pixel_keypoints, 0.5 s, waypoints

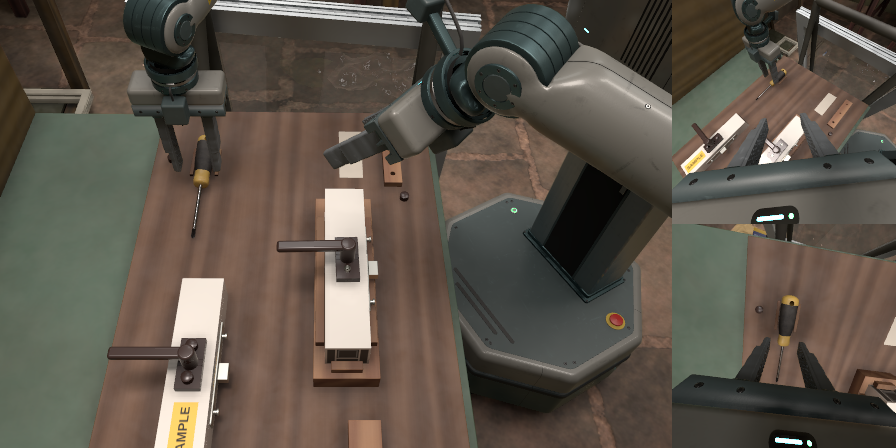R -223 -100 956, -1 60 80, 100 0 1, 51. L 24 -99 705, -49 12 86, 66 -60 46, 60. Base. Camera 790, 2 -59 -80

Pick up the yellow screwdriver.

R347324503339407503383407503 L580331500 B500500500
